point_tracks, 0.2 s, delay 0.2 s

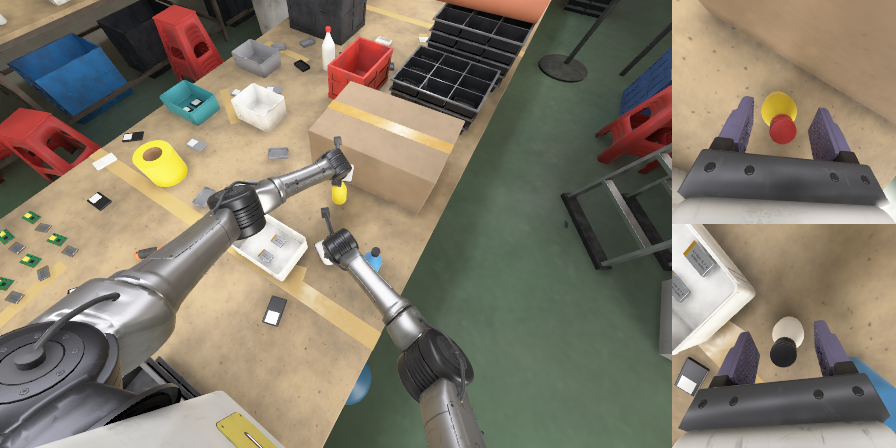R -26 68 821, -21 6 97, 88 -42 22, 64. L 15 -175 919, 8 0 100, 98 17 -8, 64. Base. Camera 882, 0 -46 -89
0: (334.8, 244.7, 0.704)
1: (315.4, 249.5, 0.811)
2: (338.3, 238.4, 0.830)
10: (336.6, 168.0, 0.800)
11: (350.4, 177.0, 0.916)
12: (327.8, 173.6, 0.923)
base: (0.000, 0.000, 0.000)

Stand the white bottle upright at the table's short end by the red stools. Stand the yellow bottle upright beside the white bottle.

0: (334.8, 244.7, 0.704)
1: (320.7, 246.9, 0.816)
2: (333.2, 240.8, 0.826)
10: (336.6, 167.8, 0.799)
11: (345.1, 176.1, 0.917)
12: (333.2, 174.3, 0.920)
